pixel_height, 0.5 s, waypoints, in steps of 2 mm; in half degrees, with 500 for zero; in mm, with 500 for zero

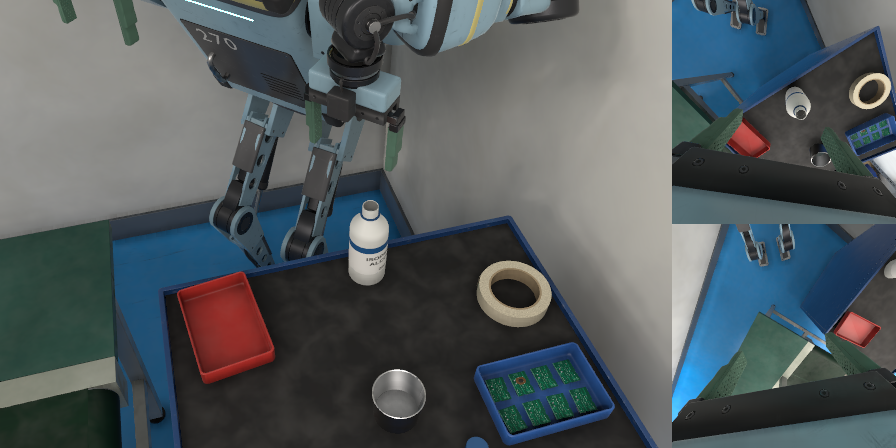R -337 472 821, 0 100 0, 87 0 -49, 110. L 25 581 682, 0 100 0, 87 0 -49, 110. Camera 1699, 0 74 68, 100 0 0

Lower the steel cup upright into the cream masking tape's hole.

L356164554
